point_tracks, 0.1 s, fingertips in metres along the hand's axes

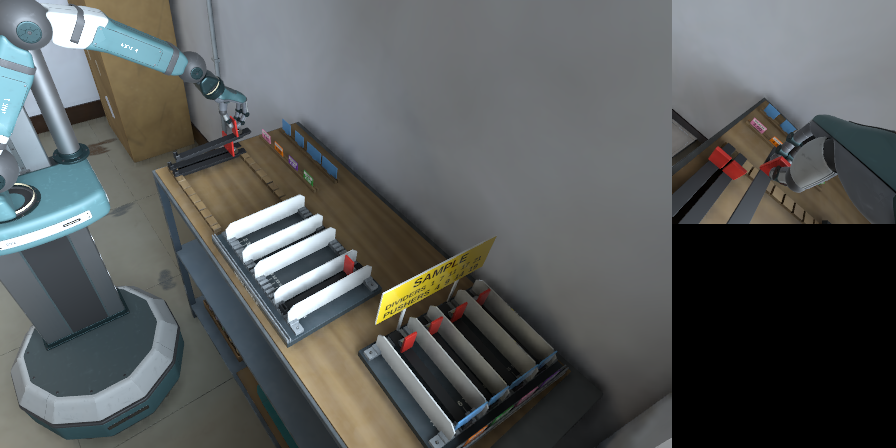R -304 -300 1357, -9 71 70, 80 -37 48, 1, tips 15 37 124, 24 53 125, 6 53 125. Base. Camera 948, 7 -70 -72
0: (230.3, 85.3, 1.273)
1: (229.9, 123.3, 1.352)
2: (236.3, 121.5, 1.362)
3 thumb: (0.015, 0.037, 0.124)
4 index: (0.024, 0.053, 0.125)
5 middle: (0.006, 0.053, 0.125)
base: (0.000, 0.000, 0.000)

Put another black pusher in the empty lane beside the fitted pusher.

0: (230.4, 80.0, 1.263)
1: (230.0, 118.6, 1.342)
2: (236.3, 116.9, 1.352)
3 thumb: (0.017, 0.052, 0.118)
4 index: (0.022, 0.046, 0.122)
5 middle: (0.006, 0.046, 0.121)
